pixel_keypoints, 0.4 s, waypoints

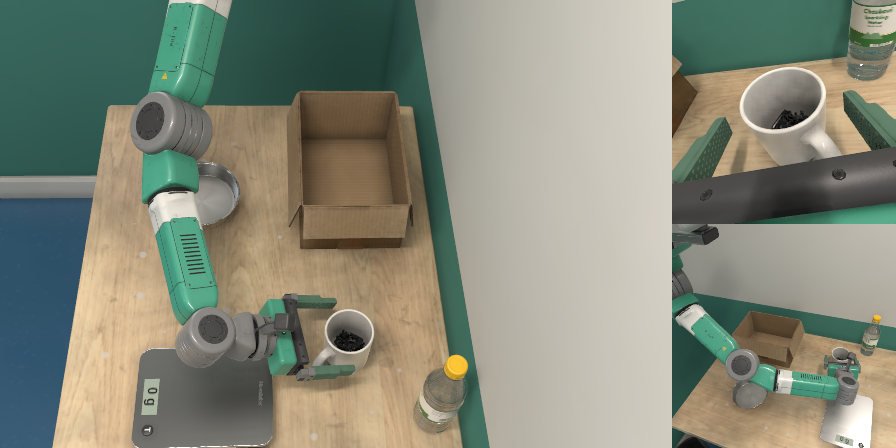R 1 181 1181, 87 6 49, 24 81 -53, 110. Camera 1163, 6 -55 -83

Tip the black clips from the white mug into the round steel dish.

R448671524504620522522726523
